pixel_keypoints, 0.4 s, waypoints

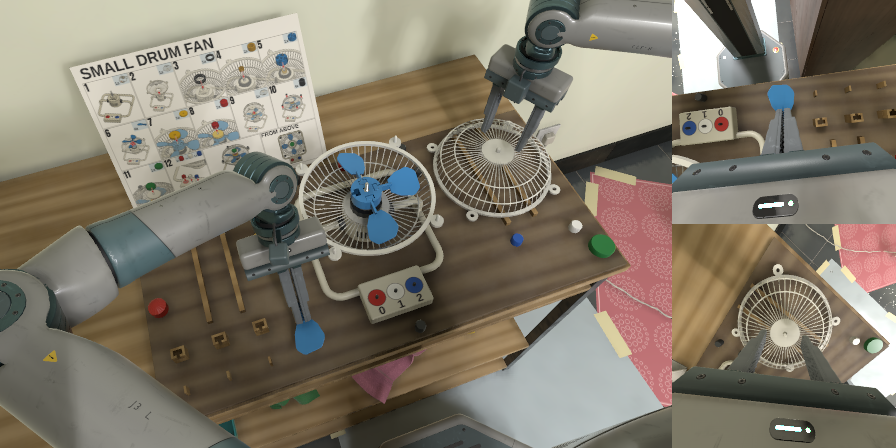R 324 -173 937, 2 51 86, 75 56 -35, 64. L -58 150 816, 15 80 57, -94 30 -16, 3. Base. Camera 849, -2 -51 -86

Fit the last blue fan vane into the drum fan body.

R685295500 L447509437454602444461592453 B500500500
